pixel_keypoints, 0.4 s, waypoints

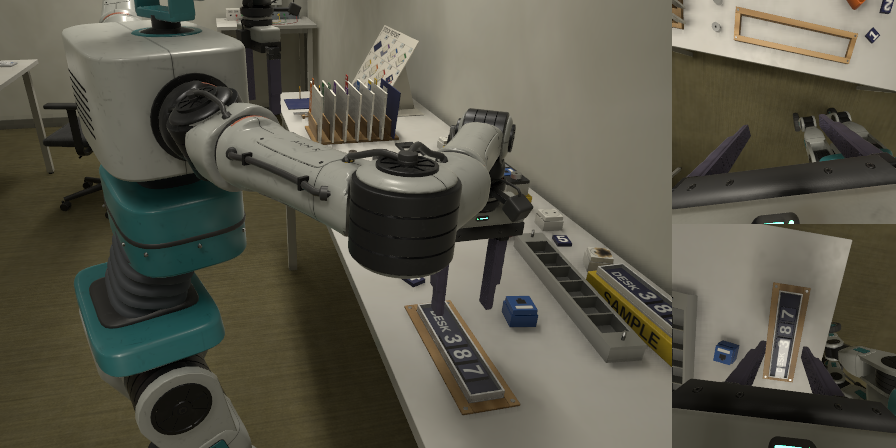R 188 116 806, 0 88 47, -98 9 -18, 66. L -169 -280 1238, 0 89 46, 51 40 -76, 128. Base. Camera 568, 0 -89 -46

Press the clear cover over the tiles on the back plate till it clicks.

R638468474655574476600585475 L423235500 B500500500
